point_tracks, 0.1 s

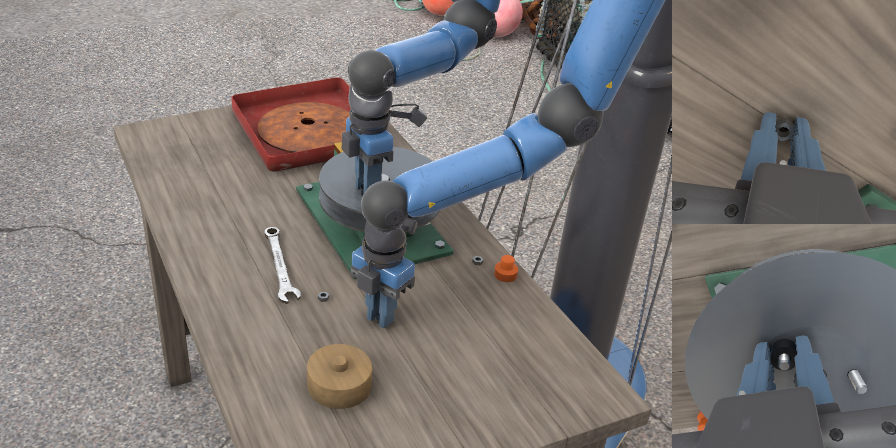R 57 -68 1575, -1 81 58, -41 -54 74, 23. L 75 152 1466, 0 81 59, -75 -39 54, 16. Base. Camera 994, 1 -81 -58
0: (368.5, 126.8, 1.505)
1: (371.8, 191.1, 1.560)
2: (361.5, 179.2, 1.591)
10: (382.4, 257.3, 1.396)
11: (371.5, 308.8, 1.476)
12: (388.1, 318.4, 1.456)
base: (0.000, 0.000, 0.000)

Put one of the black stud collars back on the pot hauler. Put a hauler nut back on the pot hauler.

0: (368.3, 126.8, 1.505)
1: (373.0, 192.6, 1.556)
2: (360.3, 177.8, 1.595)
10: (382.4, 257.3, 1.396)
11: (375.1, 310.9, 1.471)
12: (384.3, 316.2, 1.461)
